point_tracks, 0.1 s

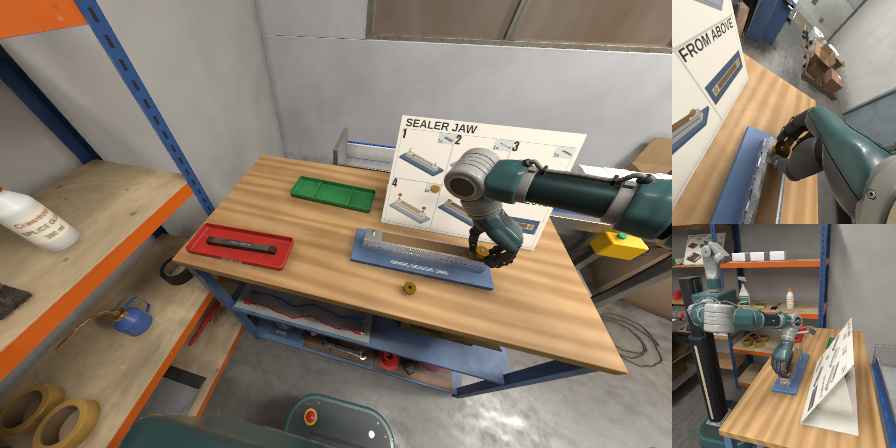R 344 62 528, 0 66 75, 91 31 -28, 21, tips 16 29 124, 22 65 125, 4 65 125, -13 60 122, -28 61 109. Base. Camera 520, 0 -66 -75
0: (511.5, 214.4, 0.437)
1: (472.0, 246.4, 0.534)
2: (491.0, 252.4, 0.522)
3: (0.016, 0.029, 0.124)
4: (0.022, 0.065, 0.125)
5: (0.004, 0.065, 0.125)
6: (-0.013, 0.060, 0.122)
7: (-0.028, 0.061, 0.109)
base: (0.000, 0.000, 0.000)

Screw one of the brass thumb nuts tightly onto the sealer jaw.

0: (512.0, 214.7, 0.437)
1: (475.5, 247.9, 0.530)
2: (487.9, 251.6, 0.524)
3: (0.016, 0.034, 0.122)
4: (0.021, 0.061, 0.124)
5: (0.004, 0.063, 0.124)
7: (-0.028, 0.061, 0.110)
